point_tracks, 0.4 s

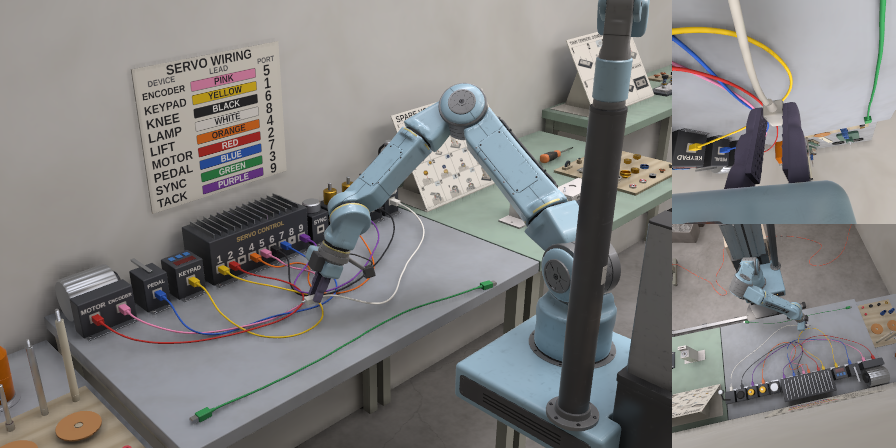R -41 155 1645, -36 91 22, 42 36 -83, 16. Base. Camera 1705, -3 -91 -41
0: (336.0, 244.7, 1.619)
1: (313.1, 290.9, 1.660)
2: (319.6, 298.2, 1.630)
base: (0.000, 0.000, 0.000)

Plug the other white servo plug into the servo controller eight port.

0: (333.8, 235.2, 1.661)
1: (313.2, 276.7, 1.718)
2: (312.6, 281.0, 1.700)
